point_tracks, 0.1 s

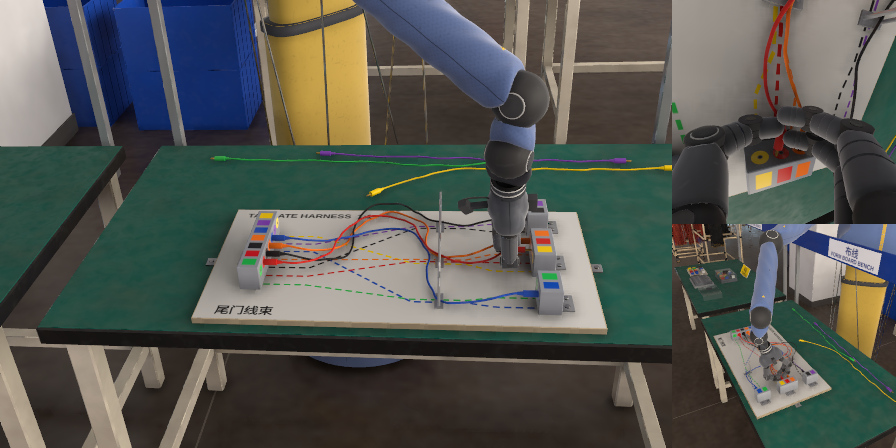R 321 47 1485, 16 60 78, 7 -80 60, 0, tips 0 -11 160, 15 2 159, -15 10 162. Base. Camera 882, -6 -85 -52
0: (506.8, 208.7, 1.391)
1: (506.5, 252.3, 1.479)
2: (505.8, 243.6, 1.491)
3: (0.000, -0.011, 0.160)
4: (0.015, 0.002, 0.159)
5: (-0.015, 0.010, 0.162)
base: (0.000, 0.000, 0.000)

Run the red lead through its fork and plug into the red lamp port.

0: (511.4, 207.6, 1.390)
1: (511.0, 251.3, 1.478)
2: (510.2, 242.6, 1.490)
3: (0.000, 0.009, 0.144)
4: (0.015, -0.011, 0.151)
5: (-0.015, -0.009, 0.149)
